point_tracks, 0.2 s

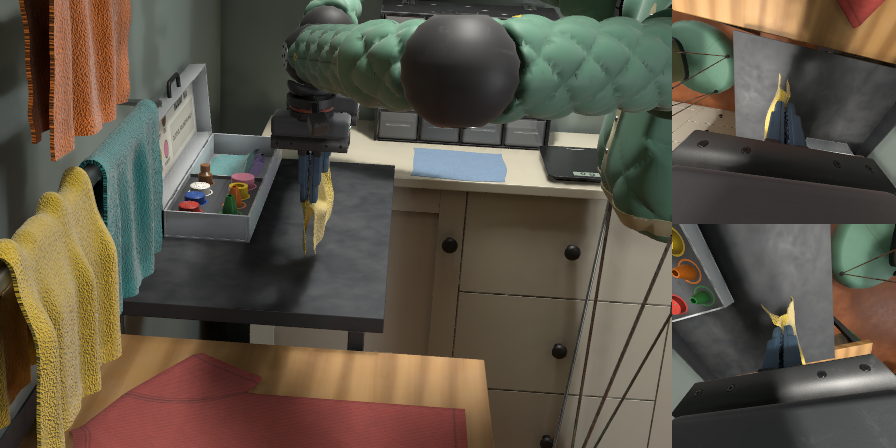R -25 -96 1742, -5 93 36, 99 8 -7, 3. L -40 -45 1613, -4 93 37, -99 -7 8, 2. Base. Camera 708, 4 -93 -37
0: (322.9, 89.7, 1.699)
1: (312.6, 162.3, 1.743)
2: (326.6, 163.4, 1.741)
10: (310.5, 114.3, 1.568)
11: (300.7, 191.9, 1.614)
12: (315.7, 193.0, 1.612)
base: (0.000, 0.000, 0.000)

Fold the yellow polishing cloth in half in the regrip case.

0: (323.3, 89.0, 1.698)
1: (313.0, 161.4, 1.743)
2: (327.4, 162.5, 1.742)
10: (310.4, 113.6, 1.568)
11: (300.4, 191.3, 1.613)
12: (315.9, 192.4, 1.611)
